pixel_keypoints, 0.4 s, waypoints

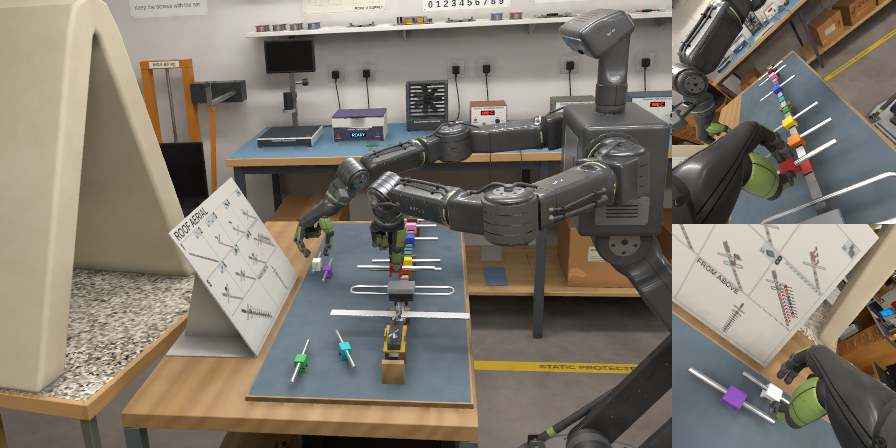R -50 69 1800, 6 95 31, -99 2 13, 32, tips 14 23 125, 23 70 125, 6 70 125, -10 40 66, -22 39 59. L 135 88 1572, 6 95 31, -5 31 -95, 14, tips 15 -32 124, 24 -61 125, 7 -62 125, -10 -43 56, -22 -42 51. Base. Camera 683, -5 -95 -31

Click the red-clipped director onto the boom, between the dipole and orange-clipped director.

R476472500t500500500r500500500l500500500 L565486500566564505567559496t503476491i498513496m499510495r500500500l501501501 B500500500
